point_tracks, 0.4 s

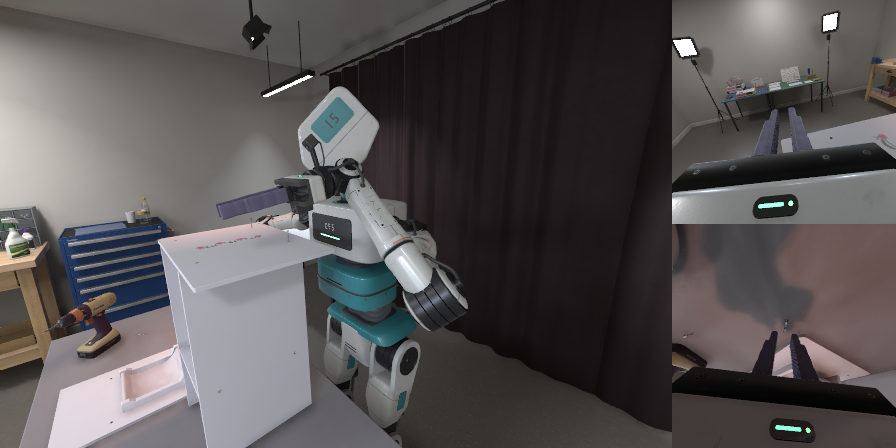R -596 432 1186, -17 95 -28, 92 6 -39, 24. L -191 -24 486, -83 31 -46, -52 -15 84, 18. Base. Camera 703, -3 -98 -22
0: (202.9, 296.2, 1.219)
1: (190.5, 324.0, 1.194)
2: (198.1, 326.1, 1.177)
10: (287.7, 191.4, 0.541)
11: (222.8, 207.9, 0.502)
12: (227.0, 210.3, 0.470)
base: (0.000, 0.000, 0.000)

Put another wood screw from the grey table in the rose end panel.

0: (203.6, 301.7, 1.225)
1: (191.3, 329.6, 1.200)
2: (199.0, 331.6, 1.183)
10: (287.9, 191.4, 0.541)
11: (223.0, 207.9, 0.502)
12: (227.2, 210.4, 0.470)
